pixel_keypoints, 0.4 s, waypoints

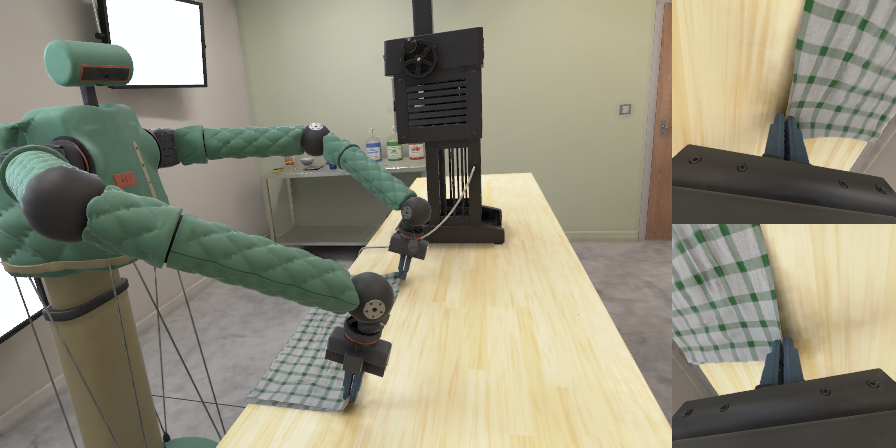R 28 322 856, -14 93 33, 94 23 -25, 3. L 206 157 1395, -15 93 33, -94 -24 24, 3. Camera 1499, -10 -96 -26

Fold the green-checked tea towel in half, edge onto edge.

R524671499505745502524755497 L574521499559571501571576498
